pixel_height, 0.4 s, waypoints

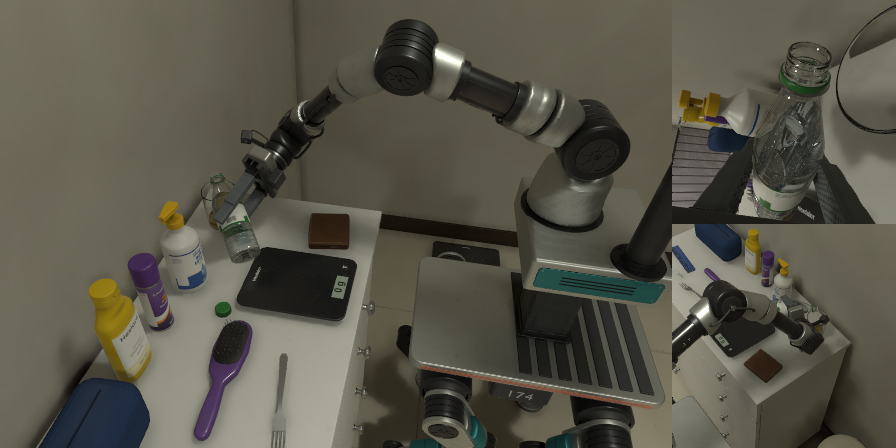R -223 678 797, -51 41 -75, 12 90 42, 58. Camera 772, 1 65 76, 100 -1 0

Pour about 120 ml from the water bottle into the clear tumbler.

R225223094498500499496
